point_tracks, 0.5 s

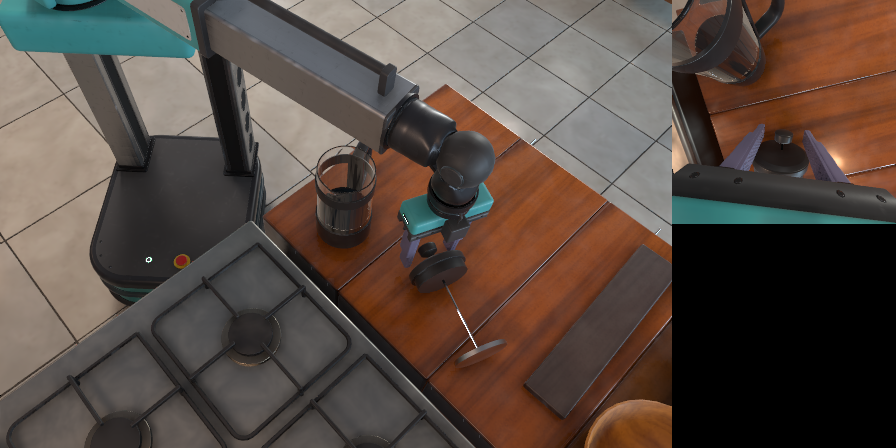R 155 46 962, -4 48 88, 93 -30 20, 70. Camera 849, 2 -52 -85
0: (441.2, 215.3, 0.857)
1: (402.6, 258.3, 0.953)
2: (450.8, 242.0, 0.971)

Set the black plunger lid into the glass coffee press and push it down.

0: (440.4, 216.3, 0.859)
1: (403.9, 258.5, 0.956)
2: (448.3, 243.4, 0.973)
